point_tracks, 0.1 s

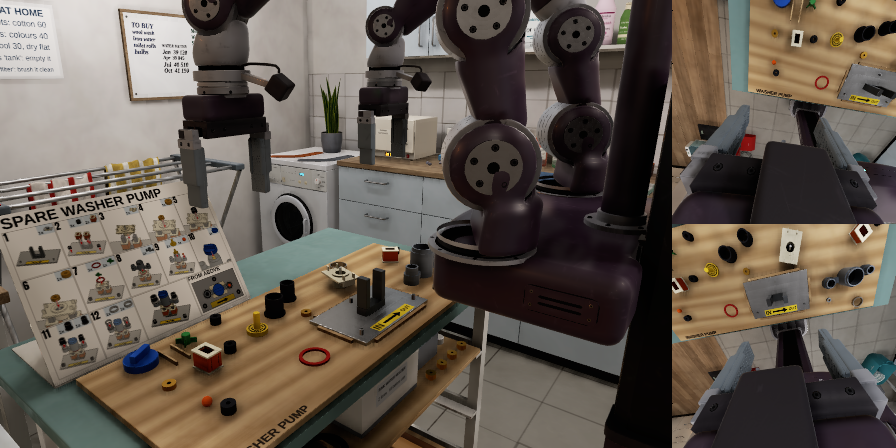R 89 -133 916, 1 96 29, 63 -23 74, 94. L -140 -45 641, 1 96 29, 63 -23 74, 94. Base. Camera 482, -1 -96 -29
0: (383.0, 87.4, 0.881)
1: (364.5, 157.0, 0.874)
2: (398.2, 149.4, 0.958)
10: (222.5, 95.6, 0.607)
11: (261.9, 181.7, 0.684)
12: (193.5, 197.2, 0.599)
base: (0.000, 0.000, 0.000)

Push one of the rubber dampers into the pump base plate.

0: (384.6, 93.6, 0.899)
1: (372.6, 160.4, 0.907)
2: (394.3, 155.3, 0.961)
10: (223.0, 108.9, 0.619)
11: (251.1, 194.6, 0.681)
12: (207.8, 205.4, 0.626)
